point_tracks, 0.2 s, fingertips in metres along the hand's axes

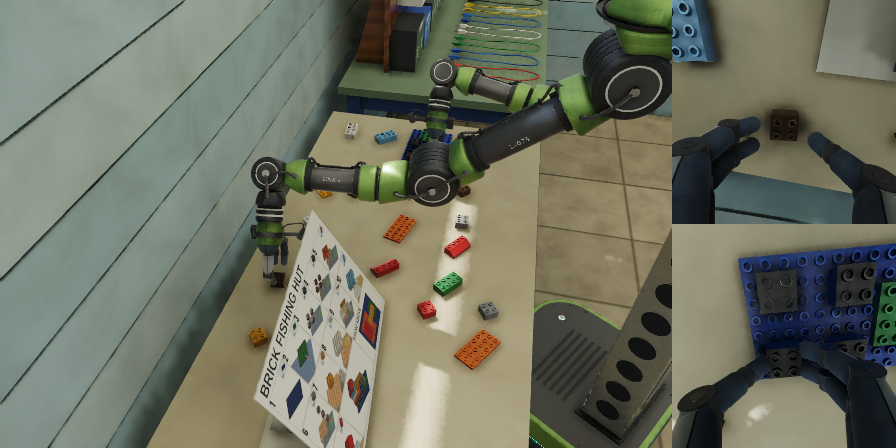R 288 -203 1616, 5 71 70, 31 -68 67, 26, tips 0 -21 144, 12 22 146, -12 22 146. L -140 106 1284, 4 74 67, -14 67 -73, 46, tips 0 32 145, 12 -31 146, -12 -31 147. Base. Camera 1724, -4 -74 -67
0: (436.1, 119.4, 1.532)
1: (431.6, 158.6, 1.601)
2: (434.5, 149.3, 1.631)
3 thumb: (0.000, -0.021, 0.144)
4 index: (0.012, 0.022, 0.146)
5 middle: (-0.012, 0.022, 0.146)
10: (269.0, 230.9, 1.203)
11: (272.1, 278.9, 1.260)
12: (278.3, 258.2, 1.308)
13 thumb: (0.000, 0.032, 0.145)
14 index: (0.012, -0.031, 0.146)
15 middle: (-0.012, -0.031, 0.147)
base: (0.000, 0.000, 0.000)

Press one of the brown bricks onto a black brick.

0: (436.0, 120.4, 1.533)
1: (431.9, 158.0, 1.606)
2: (433.9, 151.8, 1.627)
3 thumb: (0.000, -0.001, 0.136)
4 index: (0.012, 0.004, 0.140)
5 middle: (-0.012, 0.004, 0.140)
10: (268.9, 231.0, 1.203)
11: (272.0, 279.0, 1.260)
12: (278.2, 258.3, 1.308)
13 thumb: (0.000, 0.031, 0.145)
